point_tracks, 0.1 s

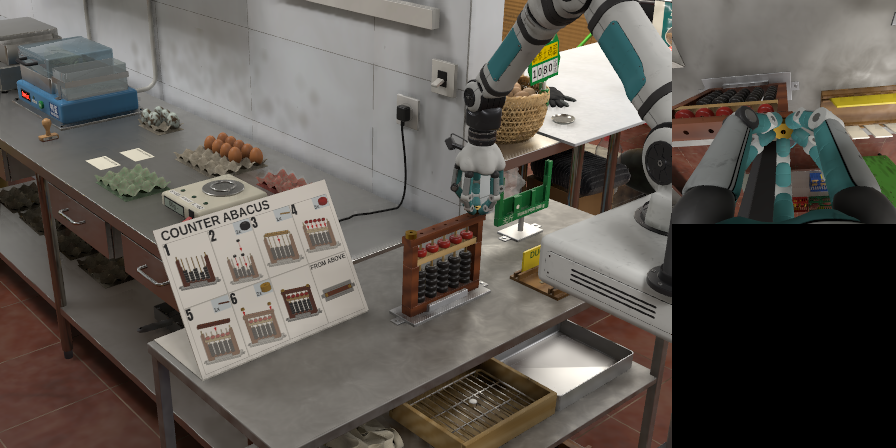R 309 -39 1980, 0 91 41, 94 14 -30, 19, tips 0 -18 146, 16 -5 145, 10 14 145, -11 13 145, -16 -7 145. Base. Camera 987, 0 -91 -41
0: (479.8, 153.8, 1.931)
1: (467.5, 204.2, 1.986)
2: (485.1, 206.5, 1.974)
3: (0.000, -0.018, 0.146)
4: (0.016, -0.005, 0.145)
5: (0.010, 0.014, 0.145)
6: (-0.011, 0.013, 0.145)
7: (-0.016, -0.007, 0.145)
base: (0.000, 0.000, 0.000)

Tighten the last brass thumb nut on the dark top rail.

0: (480.1, 153.4, 1.930)
1: (472.3, 203.4, 1.987)
2: (481.2, 206.5, 1.972)
3: (0.000, -0.016, 0.145)
4: (0.014, -0.005, 0.144)
5: (0.009, 0.012, 0.144)
6: (-0.009, 0.011, 0.144)
7: (-0.014, -0.006, 0.144)
